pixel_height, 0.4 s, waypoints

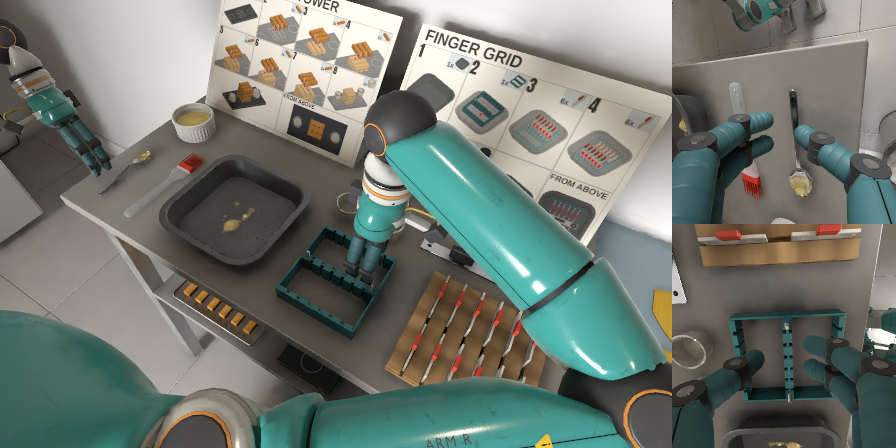R 72 481 324, 0 100 1, -51 0 -86, 33, tips 0 -26 146, 12 24 147, -12 24 147. L -441 542 567, 40 87 -30, -67 50 55, 17, tips 0 18 146, 12 -17 147, -12 -16 147. Camera 594, 3 78 63, 100 -4 0

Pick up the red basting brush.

R372257113500500500501t500500500i500500500m500500500 L100158067515540503515t500508500i500493500m500493500
